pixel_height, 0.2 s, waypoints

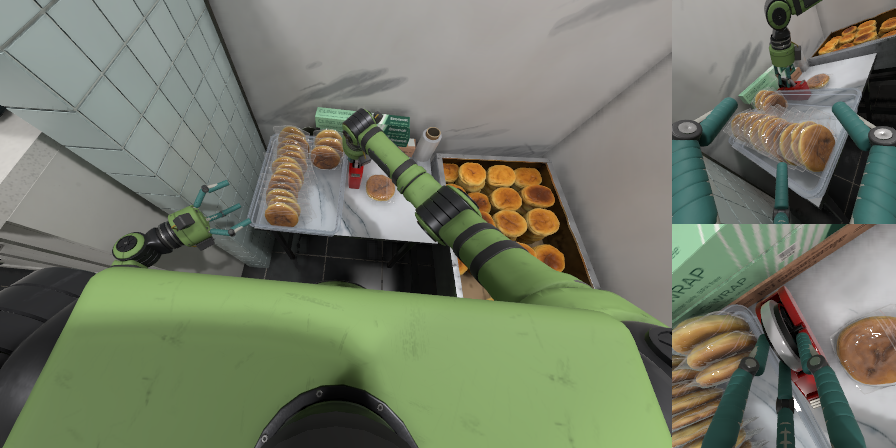R 65 604 514, 5 90 43, 99 0 -11, 33. L -237 496 272, 81 11 57, 58 0 -82, 102. Camera 695, 0 92 40, 100 0 0

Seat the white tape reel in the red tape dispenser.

R355153091500500500487 L239202199500500500500
